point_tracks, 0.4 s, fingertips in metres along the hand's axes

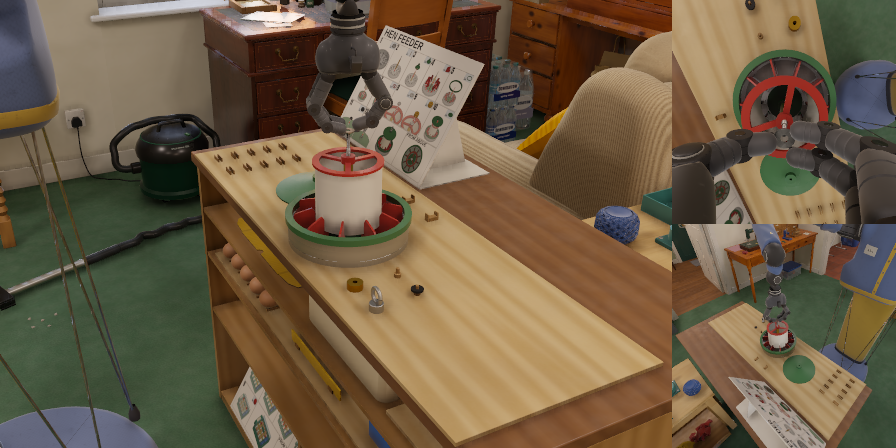R 22 -171 1382, 1 89 46, -99 6 -9, 11, tips 0 -19 159, 15 15 160, -15 13 160. Base. Camera 706, -1 -89 -46
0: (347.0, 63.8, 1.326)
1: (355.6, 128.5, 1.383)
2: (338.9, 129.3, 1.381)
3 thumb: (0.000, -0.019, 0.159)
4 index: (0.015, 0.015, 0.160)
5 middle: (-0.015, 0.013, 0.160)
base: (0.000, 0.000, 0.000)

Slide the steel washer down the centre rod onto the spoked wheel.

0: (347.0, 73.3, 1.333)
1: (352.8, 137.5, 1.390)
2: (341.9, 138.0, 1.388)
3 thumb: (0.000, -0.017, 0.157)
4 index: (0.015, 0.013, 0.159)
5 middle: (-0.015, 0.011, 0.159)
